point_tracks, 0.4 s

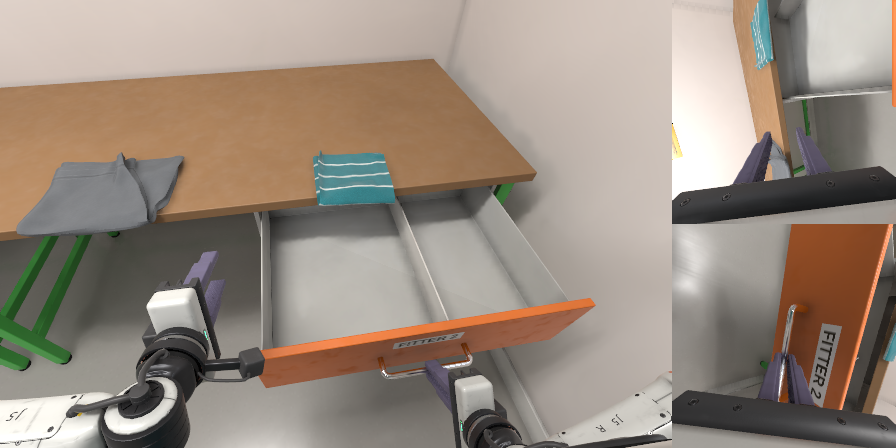R 192 289 611, -11 -3 99, -13 -99 -5, 12. L -204 80 519, -13 -39 91, 6 91 40, 45. Base. Head -9 49. Camera 1328, 0 -66 -75
0: (465.0, 408.8, 0.492)
1: (433.6, 378.4, 0.612)
2: (431.8, 362.7, 0.610)
10: (191.7, 320.1, 0.409)
11: (216.5, 287.4, 0.532)
12: (207.8, 254.4, 0.506)
base: (0.000, 0.000, 0.000)
head: (-0.151, 0.850)

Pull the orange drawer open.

0: (467.5, 415.3, 0.485)
1: (434.8, 382.5, 0.605)
2: (433.4, 372.2, 0.604)
10: (191.5, 320.2, 0.409)
11: (216.4, 287.4, 0.532)
12: (207.7, 254.4, 0.505)
